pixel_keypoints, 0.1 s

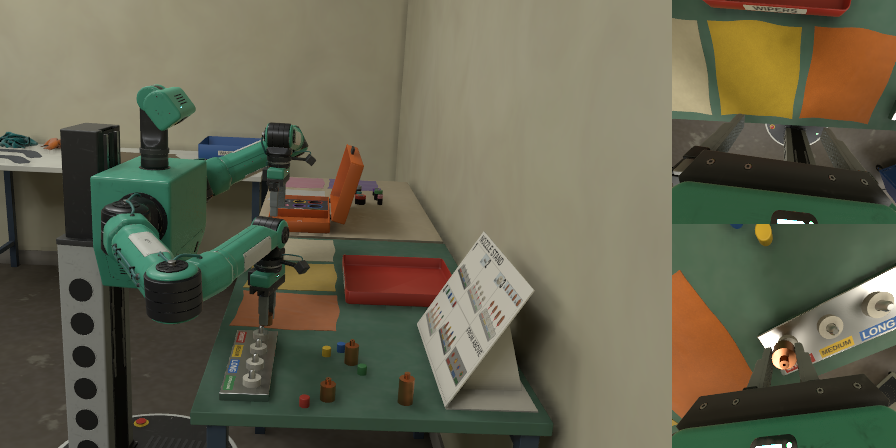R -164 220 1620, -5 96 26, -28 23 -93, 31. L -169 -48 1975, -5 96 26, -10 25 -96, 110. Base. Camera 713, 5 -96 -26

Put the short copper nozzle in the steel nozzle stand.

R427565498427635489424639507 L442413500437482500445466500 B500500500
